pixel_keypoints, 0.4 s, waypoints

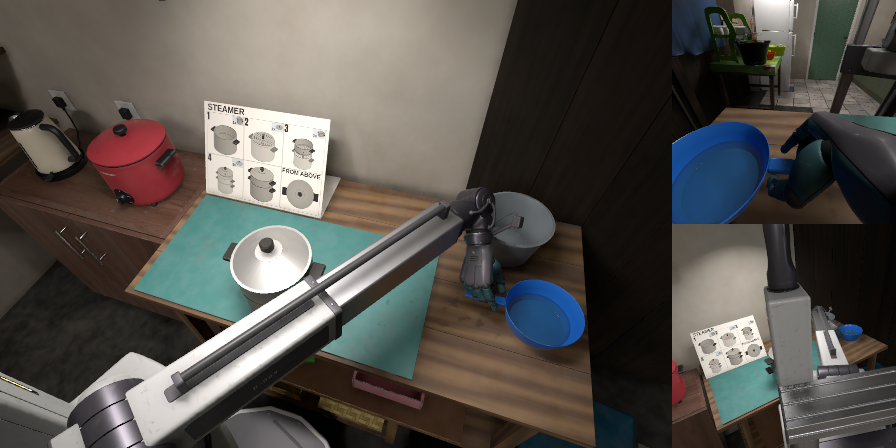R 381 173 887, 54 75 39, -55 66 -51, 19, tips 15 21 122, 15 73 123, 6 36 87, -9 31 78, -18 32 70. Base. Camera 889, -7 -64 -77

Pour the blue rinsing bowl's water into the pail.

R637559511660606508656619513t500507501i500492500m500500500r500500499l500500501
